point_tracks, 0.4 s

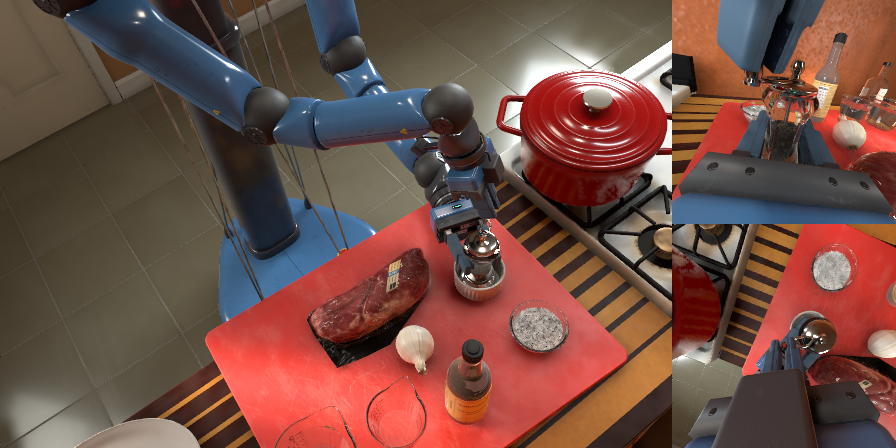R 258 -28 1056, 43 62 65, -40 78 -48, 10. L 254 65 1094, 28 76 -58, -95 30 -7, 45. Camera 1046, -12 -57 -81
0: (466.9, 157.3, 0.977)
1: (489.8, 199.7, 1.063)
2: (484.9, 213.1, 1.049)
10: (452.7, 208.7, 1.163)
11: (462.2, 265.7, 1.091)
12: (496.8, 254.4, 1.096)

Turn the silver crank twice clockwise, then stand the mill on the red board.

0: (482.4, 164.2, 0.966)
1: (504.0, 207.1, 1.051)
2: (499.5, 219.9, 1.038)
10: (452.6, 209.0, 1.166)
11: (464.7, 265.0, 1.094)
12: (494.0, 255.4, 1.098)
